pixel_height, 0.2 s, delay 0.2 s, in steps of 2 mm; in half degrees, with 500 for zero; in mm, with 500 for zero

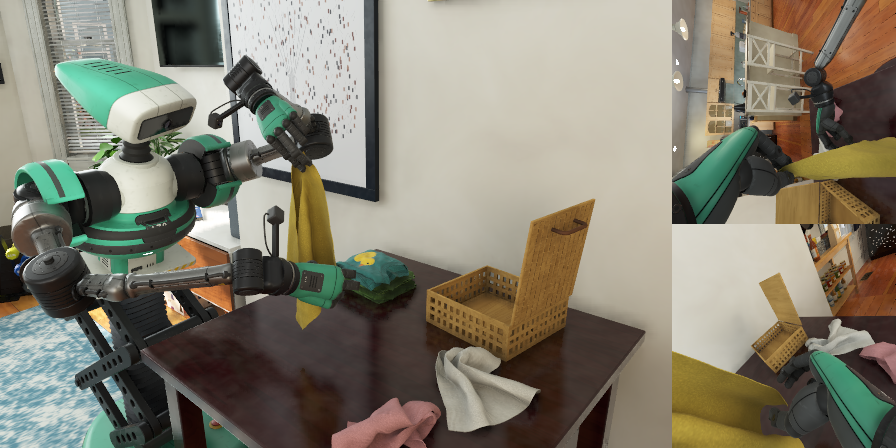R -16 422 940, 17 42 89, 96 13 -25, 36, tips 15 22 124, 24 72 125, 6 72 126, -10 40 67, -22 39 60. L -68 206 991, 64 76 4, -6 0 100, 0, tips 14 -39 125, 24 -49 125, 7 -50 125, -10 -43 56, -22 -42 51. Camera 1352, -1 32 95, 100 3 0

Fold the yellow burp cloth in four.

R333276462500500500499t500501500i500499500m500498500r500500500l500500500 L303162573t503478492i497511495m499508496r500500500l500500500
